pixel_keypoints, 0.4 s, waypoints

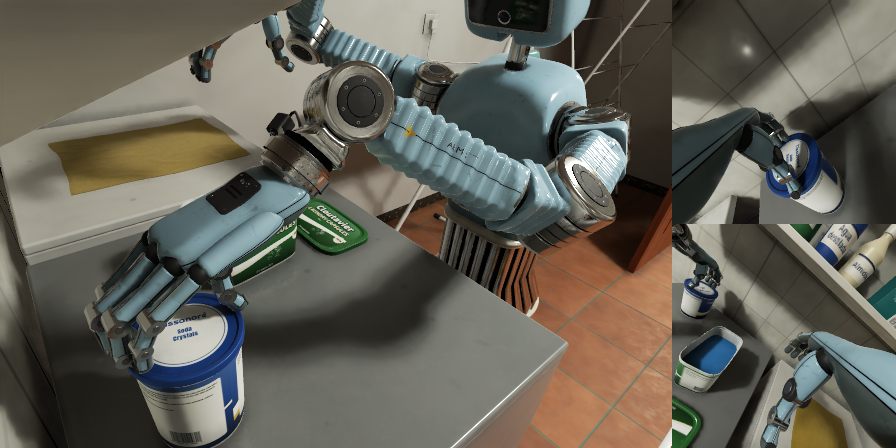R -149 -259 715, -4 84 54, -79 30 -53, 108, tips 16 9 119, 25 170 118, 7 170 118, -12 171 113, -28 167 91. L -138 88 391, -7 85 53, 79 -28 55, 80, tips 16 -40 127, 24 -137 127, 6 -136 126, -11 -138 122, -27 -140 106. Camera 434, 4 -84 -54

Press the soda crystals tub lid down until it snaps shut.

R412163498448274500381287501t500504502i500495504m500495504r500495504l500496504 L331490508399620504300686515t501499500i500503501m500500501r500500500l500499500
